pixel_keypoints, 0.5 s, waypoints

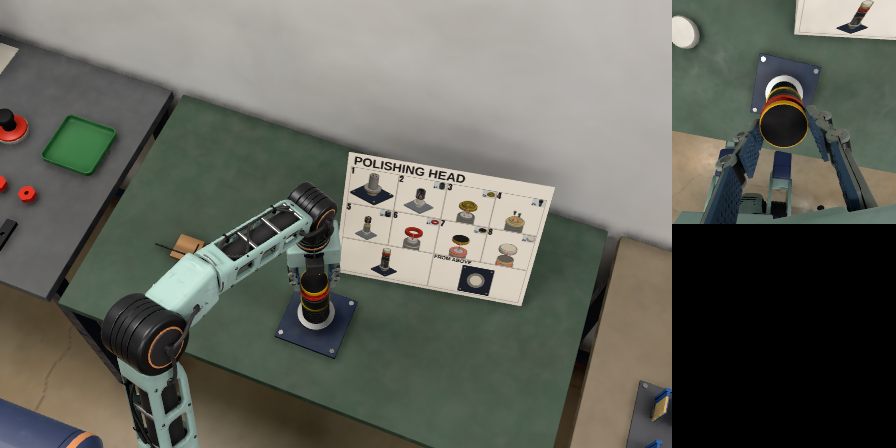R -42 109 1538, 0 48 88, 99 -10 6, 54. Base. Camera 1614, 0 -48 -88

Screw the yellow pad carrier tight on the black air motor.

R476541501455585501500580501
